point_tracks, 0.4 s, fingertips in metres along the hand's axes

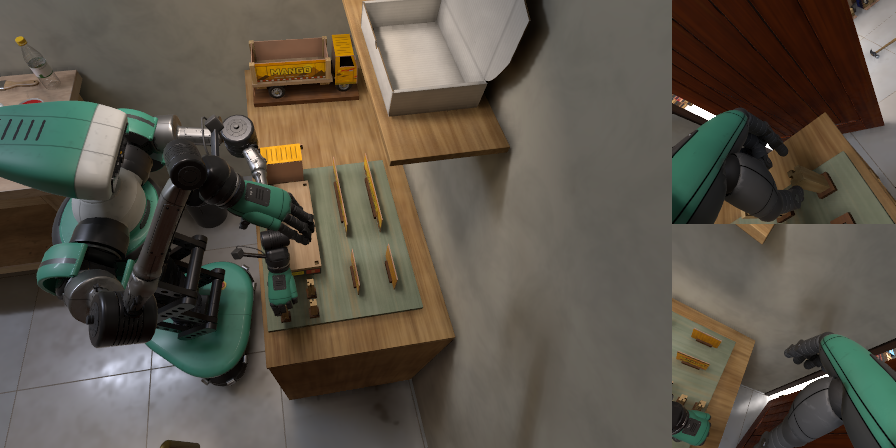R -111 2 745, -2 50 87, 100 1 2, 96, tips 15 -12 123, 21 106 124, 4 106 125, -13 107 122, -28 104 102. L -163 227 1160, -2 50 87, -13 -86 49, 23, tips 14 -21 124, 15 -73 125, 6 -44 74, -10 -40 66, -21 -39 59. Base. Camera 1275, 2 -50 -87
0: (266.3, 186.3, 0.641)
1: (243.0, 223.4, 0.745)
2: (306.1, 224.3, 0.746)
3 thumb: (0.015, -0.012, 0.123)
4 index: (0.021, 0.106, 0.124)
5 middle: (0.004, 0.106, 0.125)
6 ring: (-0.013, 0.107, 0.122)
7 little: (-0.028, 0.104, 0.102)
10: (273.6, 286.8, 1.056)
11: (277.9, 294.9, 1.171)
12: (278.8, 309.2, 1.149)
13 thumb: (0.014, -0.021, 0.124)
14 index: (0.015, -0.073, 0.125)
15 middle: (0.006, -0.044, 0.074)
16 ring: (-0.010, -0.040, 0.066)
17 little: (-0.021, -0.039, 0.059)
base: (0.000, 0.000, 0.000)

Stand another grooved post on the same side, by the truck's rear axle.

0: (266.4, 185.6, 0.642)
1: (243.0, 222.8, 0.745)
2: (306.0, 223.8, 0.747)
10: (274.5, 288.5, 1.067)
11: (278.6, 296.9, 1.181)
12: (279.7, 310.8, 1.160)
13 thumb: (0.015, -0.020, 0.124)
14 index: (0.014, -0.073, 0.125)
15 middle: (0.006, -0.043, 0.073)
16 ring: (-0.010, -0.040, 0.065)
